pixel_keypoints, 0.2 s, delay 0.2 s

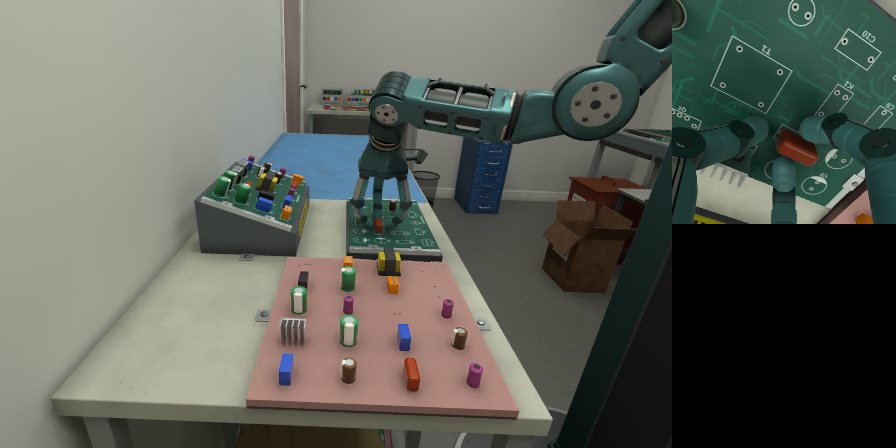R 84 -8 747, -4 93 37, -1 37 -93, 29, tips 0 -22 152, 20 11 152, -19 11 152. Base. Camera 1100, 3 -92 -40

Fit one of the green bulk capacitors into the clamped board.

R546388481t500500500i500500500m500500500
